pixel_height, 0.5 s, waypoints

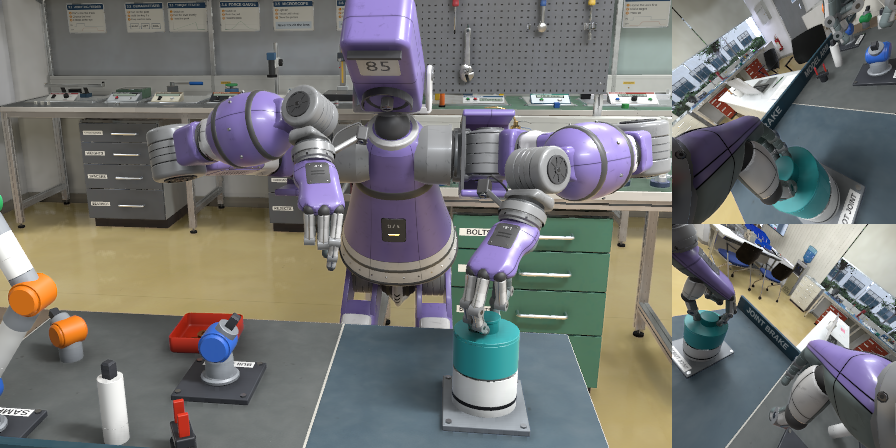R -15 348 1011, 0 100 0, 12 0 -99, 22, tips 15 21 124, 15 72 126, 6 43 74, -10 40 66. L 205 419 935, 0 100 -1, 63 1 78, 29, tips 14 -26 124, 23 -69 125, 6 -70 125, -10 -43 56. Base. Camera 558, 0 29 96, 100 1 0

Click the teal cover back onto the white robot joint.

R328254209500500500499t500500500i500500500m499501500r500500500 L486329121500500500485t502476492i498512497m500511496r500501500 B500500500
